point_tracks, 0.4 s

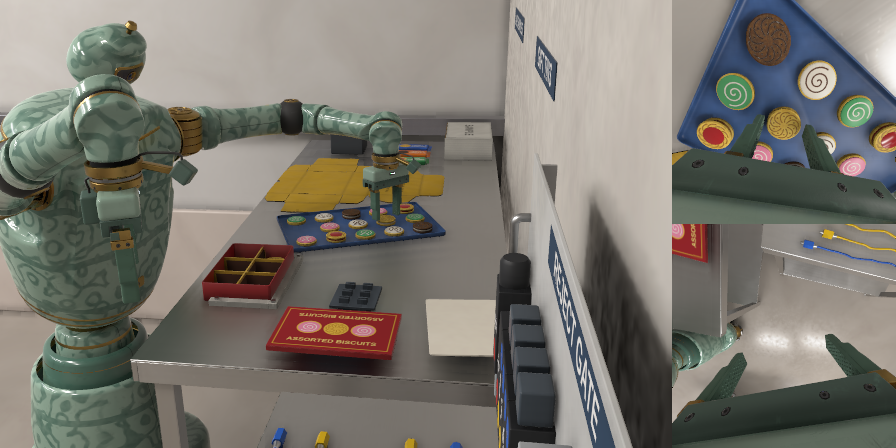R -266 63 944, 3 93 36, 26 34 -90, 110. L 126 -29 1828, 3 94 34, -82 22 -53, 54. Base. Camera 651, -3 -94 -35
0: (116.2, 183.5, 0.901)
1: (128.9, 253.2, 1.003)
2: (129.8, 293.4, 0.885)
10: (385.0, 165.1, 1.788)
11: (373.6, 214.6, 1.808)
12: (396.7, 208.5, 1.848)
base: (0.000, 0.000, 0.000)

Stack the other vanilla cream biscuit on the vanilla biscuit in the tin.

0: (116.1, 183.6, 0.901)
1: (128.8, 253.3, 1.003)
2: (129.6, 293.5, 0.885)
10: (384.7, 169.9, 1.792)
11: (373.4, 219.3, 1.813)
12: (396.5, 213.0, 1.852)
